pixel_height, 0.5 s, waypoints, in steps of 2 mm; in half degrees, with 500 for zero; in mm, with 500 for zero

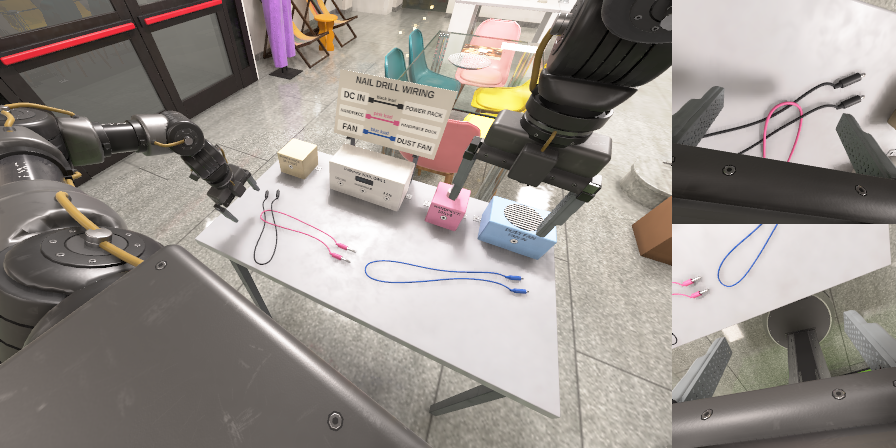R 231 270 257, 0 100 0, 81 0 -58, 110. L -283 581 574, 17 96 23, 45 -28 85, 110. Camera 1473, 0 77 64, 100 0 0

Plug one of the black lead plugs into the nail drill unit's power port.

R497207601 L265191443524567534500
